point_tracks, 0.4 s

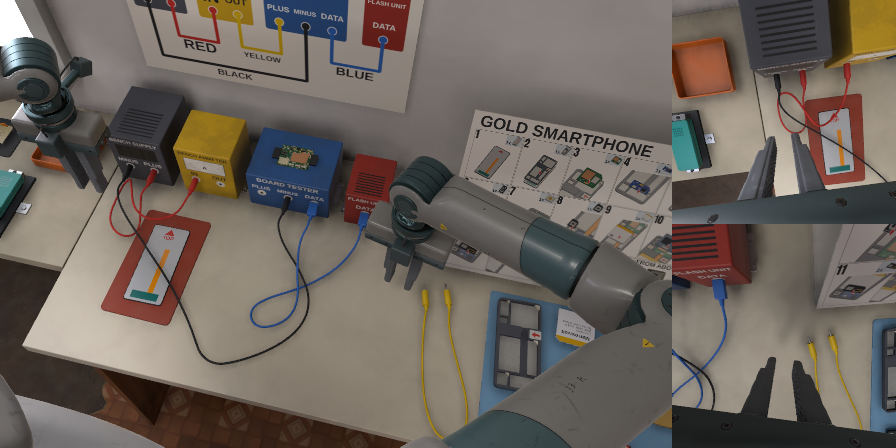R 109 91 1020, -3 53 85, 90 38 -21, 25. L -426 -74 1039, -2 53 85, 97 20 -10, 23. Base. Camera 985, 2 -53 -85
0: (408.0, 240.7, 0.919)
1: (386.9, 271.1, 1.025)
2: (411.1, 281.6, 1.015)
10: (65.7, 135.8, 0.937)
11: (101.8, 183.1, 1.037)
12: (79.0, 178.4, 1.041)
base: (0.000, 0.000, 0.000)

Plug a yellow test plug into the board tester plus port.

0: (421.4, 249.0, 0.931)
1: (398.5, 280.4, 1.035)
2: (424.0, 286.5, 1.030)
10: (65.7, 135.7, 0.937)
11: (101.8, 183.1, 1.037)
12: (78.9, 178.3, 1.041)
